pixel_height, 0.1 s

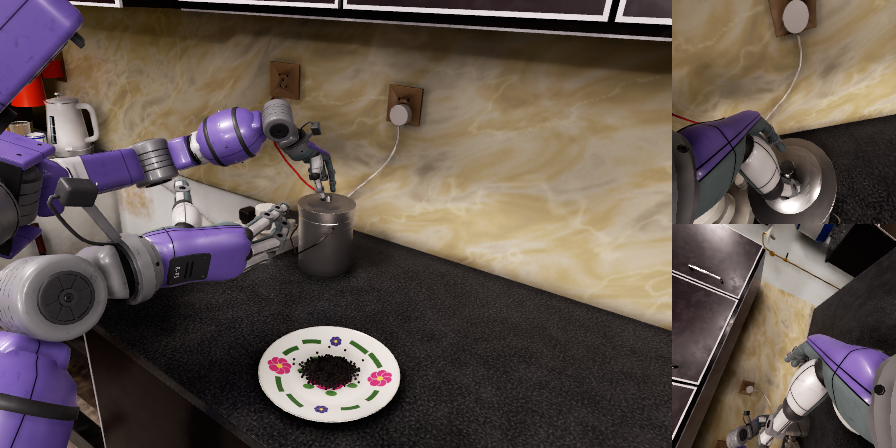R -111 208 531, 3 -13 99, 97 24 1, 96, tips 15 -12 123, 21 106 124, 4 106 125, -13 107 122. L -2 399 1120, 32 94 -13, -36 -1 -93, 31, tips 16 -15 124, 15 -78 125, 6 -43 67, -10 -42 60. Camera 599, 2 40 92, 100 -5 0

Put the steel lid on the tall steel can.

R230201391 L323179229500501498499t500499500i499500500m500500505r500501505
